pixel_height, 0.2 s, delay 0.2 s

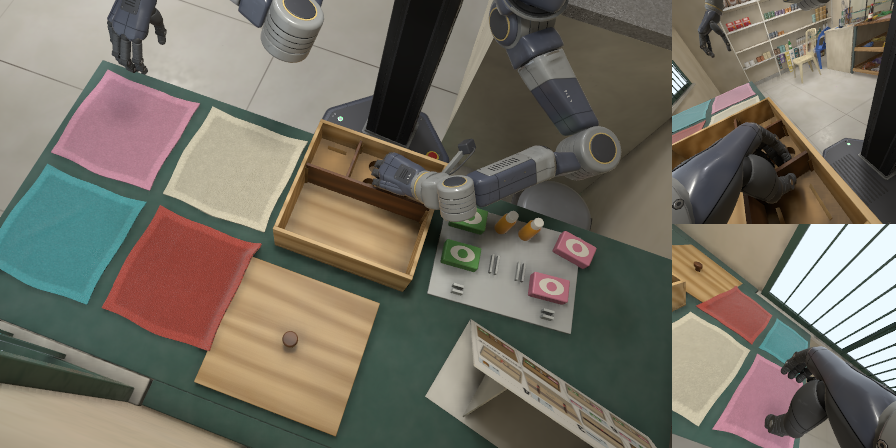R -309 887 694, 0 100 0, -40 0 -91, 62, tips 15 8 125, 21 85 125, 4 86 125, -12 86 122, -28 89 109. L 205 1049 531, 9 93 35, 87 10 -49, 17, tips 15 -31 124, 21 -63 125, 4 -62 125, -13 -63 121, -27 -66 109. Base. Camera 1130, 6 93 36, 100 -7 0

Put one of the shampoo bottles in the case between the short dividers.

R150052243500500500501t500500500i500500501m500500500r500500500l500501500 L397168093500500500502t500501500i500499500m500499500r500500500l500499500 B500500500
